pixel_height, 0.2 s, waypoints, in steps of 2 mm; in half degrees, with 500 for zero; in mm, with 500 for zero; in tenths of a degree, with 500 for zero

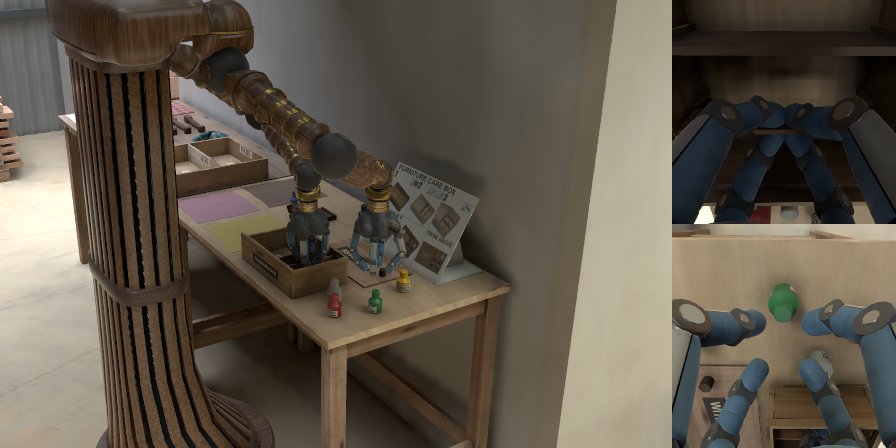R 127 1047 2181, 0 100 0, -98 0 21, 50, tips 0 -35 179, 35 0 179, 0 35 179, -35 0 179. L -75 1123 2365, 0 100 0, 22 0 98, 5, tips 0 12 177, 12 1 178, -1 -12 177, -13 -1 177. Base. Camera 2045, 0 39 92, 100 -1 0

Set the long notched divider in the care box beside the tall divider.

R376265499500500500501t500500500i500500500m500500500r500500500 L307263458500500500495t497484490i479489486m510522485r523514484 B500500500
